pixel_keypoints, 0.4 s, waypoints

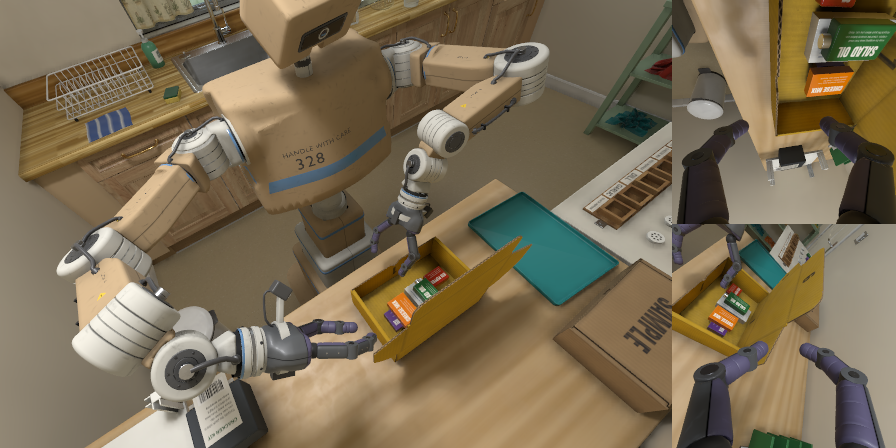R 34 166 455, 88 3 47, 47 1 -88, 34, tips 0 -25 146, 0 25 147. L 126 84 719, -25 86 44, 58 49 -65, 78, tips 0 48 146, 0 -47 147. Base. Camera 1609, -12 -59 -80

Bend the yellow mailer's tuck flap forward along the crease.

R445681499511653504532671496t500500500i500500500 L567483504565567502536529509t500500500i500499500 B506489518
